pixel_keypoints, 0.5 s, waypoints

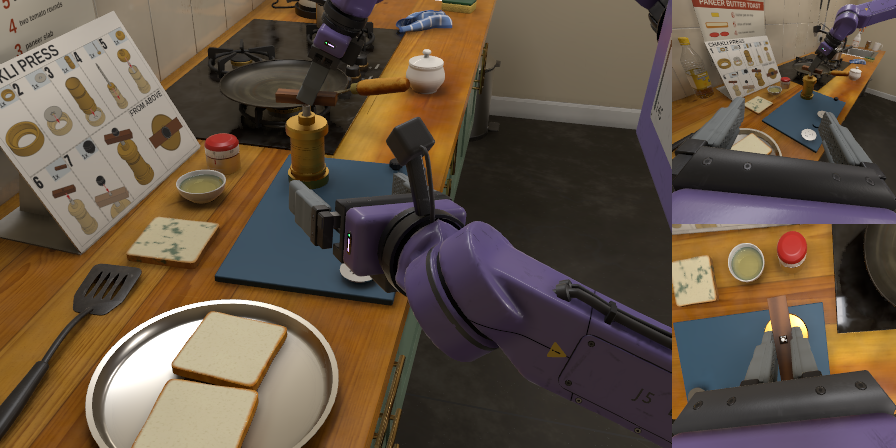R -44 -217 1139, -41 72 56, 18 -54 82, 21. L 15 -27 645, -37 -35 86, 93 -9 37, 94. Base. Camera 616, -1 -84 -55

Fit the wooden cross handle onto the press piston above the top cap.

R502212503471311511474304496 L575526500 B500500500
